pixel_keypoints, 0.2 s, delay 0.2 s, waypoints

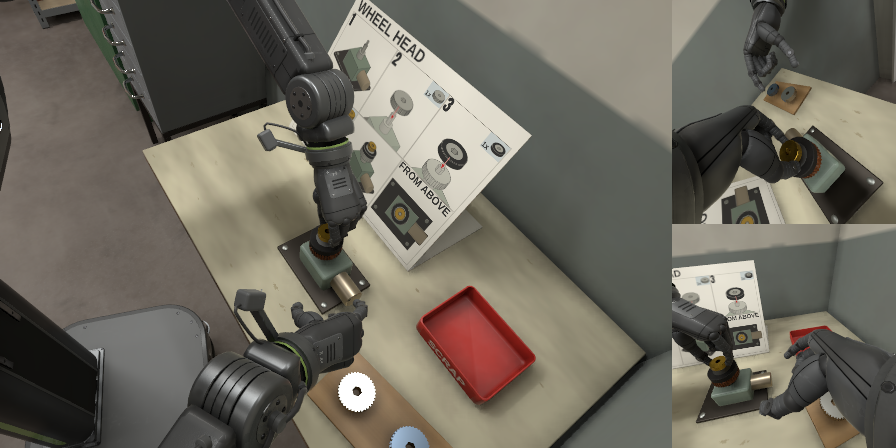R -10 108 552, -13 -19 97, 99 -3 13, 45, tips 12 0 104, 13 79 105, 5 37 62, -8 34 55, -18 33 50. L -11 12 649, -9 55 83, -38 -79 48, 14, tips 12 -20 104, 13 -57 105, 6 -37 57, -8 -34 52, -17 -33 46. Base. Camera 1458, 9 -56 -82

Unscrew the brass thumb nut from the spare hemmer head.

R505686501469623501515619500t500500500i500500500m500500499r500500500l501500499 L498437499485506489496515508t502482496i502515495m500500498r500500497l500500498 B500501500
